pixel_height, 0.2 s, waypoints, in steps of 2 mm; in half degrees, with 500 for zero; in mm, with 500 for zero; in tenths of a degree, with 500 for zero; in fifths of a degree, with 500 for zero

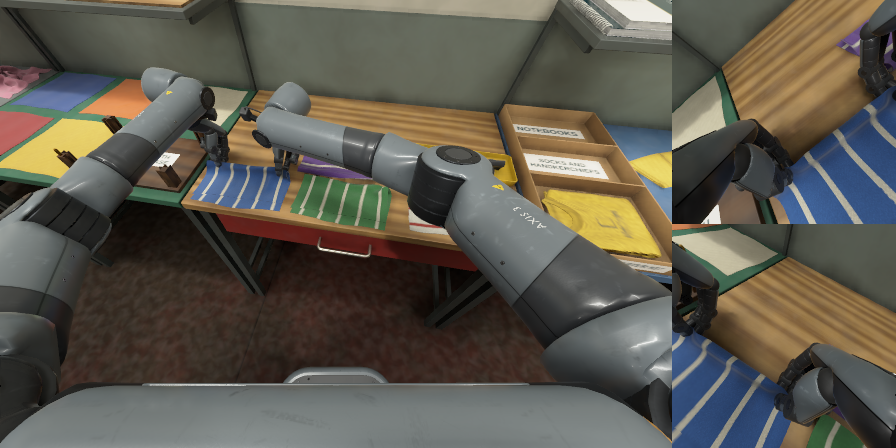R -156 496 529, -27 90 -33, 7 36 93, 0, tips 18 42 121, 25 59 124, 6 56 123, -14 43 57. L -335 495 564, -7 93 -36, -16 -37 -91, 0, tips 17 -43 121, 24 -57 125, 6 -55 123, -14 -43 56. Base. Head 0 55. Camera 1305, 0 82 57, 100 0 0

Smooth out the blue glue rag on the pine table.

R279170404500500500500t501511496i499493497m500494497r500499500 L218161405500500500500t501490496i499509497m500505498r500500500 B500500500
